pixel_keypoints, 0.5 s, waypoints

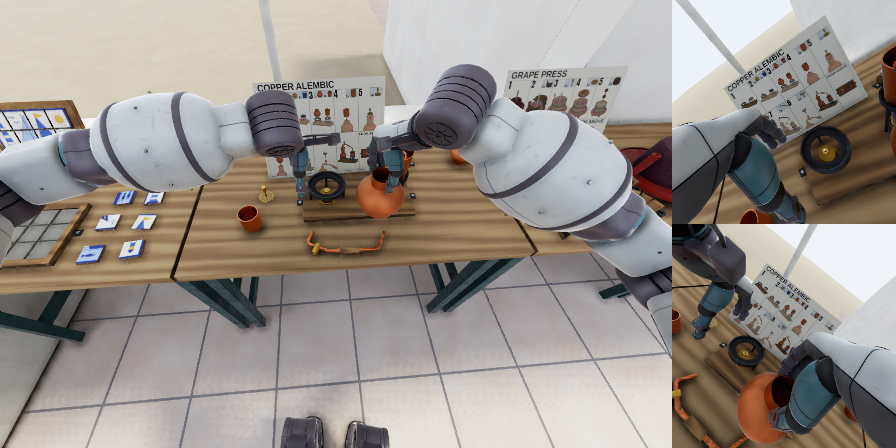R 115 -118 580, 1 58 82, -27 -79 56, 52, tips 21 20 153, 34 92 155, 9 93 155. L -99 -129 646, 0 58 82, 17 80 -57, 104, tips 22 4 153, 34 -120 155, 9 -121 154. Base. Head 5 55. Camera 623, 0 -58 -82

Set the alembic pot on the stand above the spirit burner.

R504325569509402571496384545t503525495i499488498m500488497 L409403526426482522419431522t500501500i500500500m500500500 B500500500 E499500
